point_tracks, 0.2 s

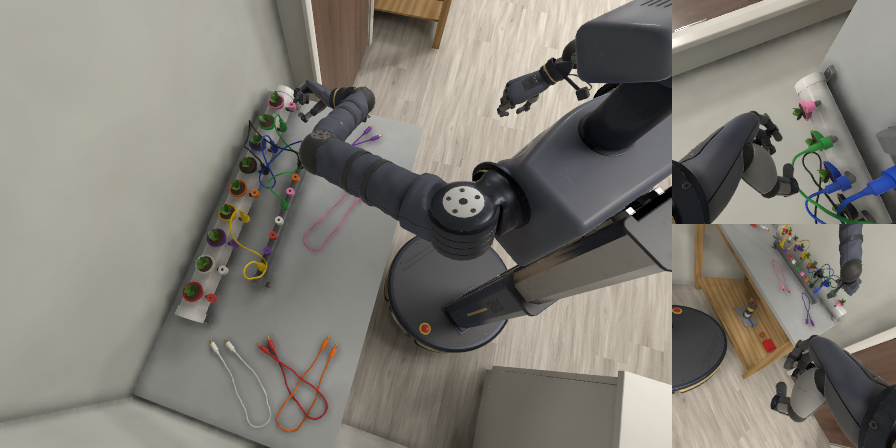R 525 -330 1110, 5 33 94, -98 22 -2, 12, tips 18 28 107, 18 66 108, 6 44 74, -10 41 66, -21 39 60. L -123 -347 1119, -86 41 30, 31 89 -33, 24, tips 17 -21 108, 16 -75 110, 6 -44 74, -10 -40 66, -22 -39 60. Base. Camera 1106, -5 -33 -94
0: (527.3, 86.0, 0.996)
1: (514.9, 111.8, 1.110)
2: (504.8, 114.1, 1.109)
3: (0.018, 0.028, 0.107)
4: (0.018, 0.066, 0.108)
5: (0.006, 0.044, 0.074)
6: (-0.010, 0.041, 0.066)
7: (-0.021, 0.039, 0.060)
10: (328.5, 87.8, 1.083)
11: (296.5, 114.2, 1.112)
12: (292.6, 102.8, 1.127)
13: (0.017, -0.021, 0.108)
14: (0.016, -0.075, 0.110)
15: (0.006, -0.044, 0.074)
16: (-0.010, -0.040, 0.066)
17: (-0.022, -0.039, 0.060)
base: (0.000, 0.000, 0.000)

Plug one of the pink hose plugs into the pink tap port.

0: (527.3, 86.0, 0.996)
1: (514.9, 111.9, 1.110)
2: (504.7, 114.1, 1.109)
10: (331.7, 87.5, 1.061)
11: (305.0, 121.7, 1.100)
12: (297.2, 104.4, 1.122)
13: (0.017, -0.002, 0.124)
14: (0.015, -0.090, 0.125)
15: (0.006, -0.044, 0.075)
17: (-0.021, -0.039, 0.059)
